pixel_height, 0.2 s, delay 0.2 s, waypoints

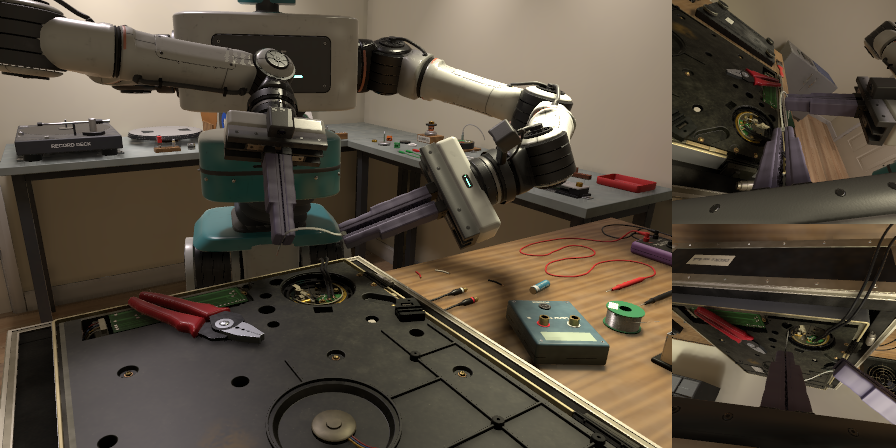R -60 198 549, 14 65 -74, 95 13 28, 1. L 22 208 574, -93 36 -12, -35 -71 62, 5. Base. Camera 401, 0 32 95, 100 -1 0

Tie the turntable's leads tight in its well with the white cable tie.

R282239194509547465499 L343236194498494505496 B501500500
